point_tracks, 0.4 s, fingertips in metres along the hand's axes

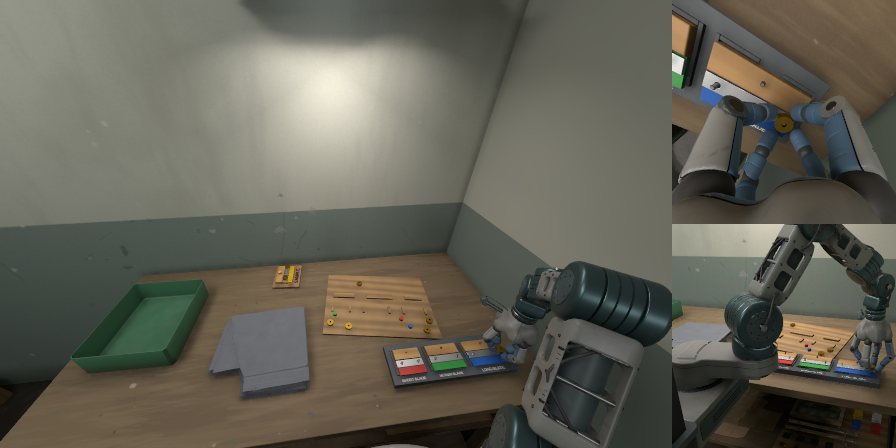R 533 398 721, 0 85 52, 99 6 -11, 30, tips 0 -24 157, 24 0 157, 0 25 157, -25 0 157. Base. Camera 772, 0 -85 -52
0: (516.2, 323.6, 0.658)
1: (492.3, 345.8, 0.723)
2: (509.0, 347.7, 0.718)
3 thumb: (0.000, -0.024, 0.157)
4 index: (0.024, 0.000, 0.157)
5 middle: (0.000, 0.025, 0.157)
6 ring: (-0.025, 0.000, 0.157)
base: (0.000, 0.000, 0.000)

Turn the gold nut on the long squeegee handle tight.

0: (516.6, 323.7, 0.658)
1: (494.4, 349.4, 0.713)
2: (506.9, 344.2, 0.728)
3 thumb: (0.000, -0.026, 0.157)
4 index: (0.026, 0.000, 0.158)
5 middle: (0.000, 0.026, 0.158)
6 ring: (-0.026, 0.000, 0.157)
